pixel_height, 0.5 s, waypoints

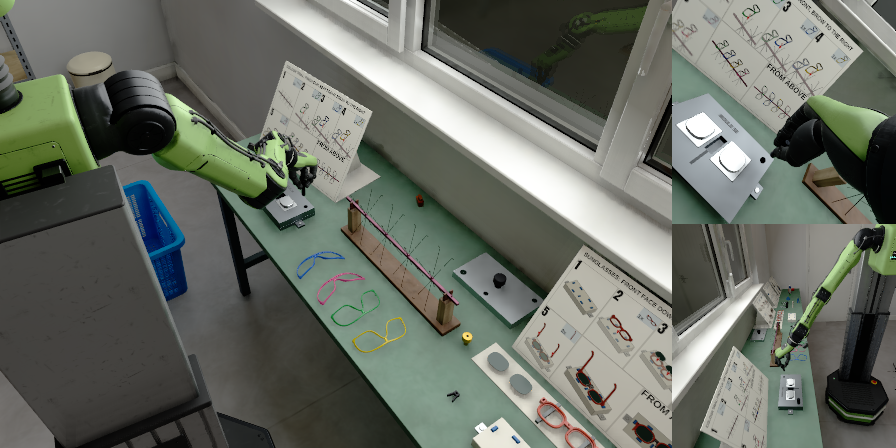R -130 1032 1248, 1 100 0, 67 -1 75, 1, tips 16 38 124, 24 52 126, 5 55 125, -10 43 56. Base. Camera 1151, -2 69 72, 100 3 0

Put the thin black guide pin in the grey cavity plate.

R302186107500498501501t501514495i498492497m501491495r500499501 B500500500
